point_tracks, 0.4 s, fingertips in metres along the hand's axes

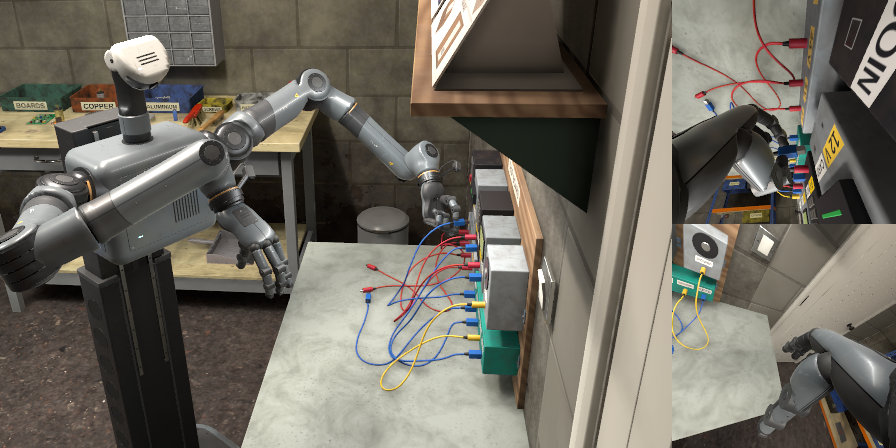R -138 91 1302, 3 89 45, 73 29 -62, 96, tips 17 -13 122, 29 106 123, 6 107 125, -18 107 121. L 305 0 1769, 43 43 -80, 23 -90 -36, 0, tips 15 -34 108, 25 -57 110, 6 -45 63, -14 -43 56. Base. Camera 1002, -3 -89 -45
0: (255.7, 213.9, 1.249)
1: (240.6, 262.0, 1.338)
2: (282.1, 282.7, 1.266)
3 thumb: (0.017, -0.013, 0.122)
4 index: (0.029, 0.106, 0.123)
5 middle: (0.006, 0.107, 0.125)
6 ring: (-0.018, 0.107, 0.121)
10: (430.5, 203.6, 1.865)
11: (457.2, 219.4, 1.766)
12: (454.8, 226.7, 1.773)
13 thumb: (0.015, -0.034, 0.108)
14 index: (0.025, -0.057, 0.110)
15 middle: (0.006, -0.045, 0.063)
16 ring: (-0.014, -0.043, 0.056)
base: (0.000, 0.000, 0.000)

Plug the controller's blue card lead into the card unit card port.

0: (255.9, 214.0, 1.249)
1: (240.7, 262.2, 1.338)
2: (282.3, 282.9, 1.266)
10: (435.0, 203.1, 1.862)
11: (461.8, 219.9, 1.764)
12: (459.5, 227.0, 1.772)
13 thumb: (0.018, -0.044, 0.103)
14 index: (0.024, -0.046, 0.104)
